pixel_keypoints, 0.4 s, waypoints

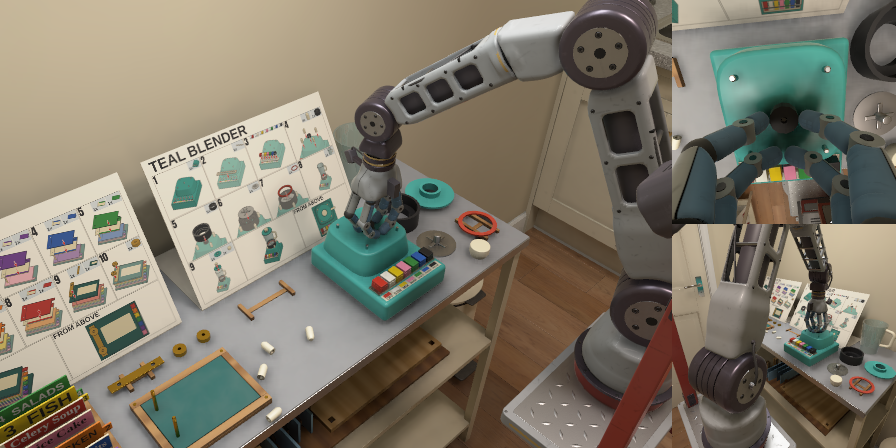R 73 4 1268, -2 76 65, 78 -39 49, 27, tips 18 -21 147, 18 22 147, -18 8 143, -18 -10 143. Base. Camera 924, 2 -77 -63

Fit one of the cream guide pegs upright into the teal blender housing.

R533427461517513461541494466t500494500i500506500m500518503r500484503 B500500500
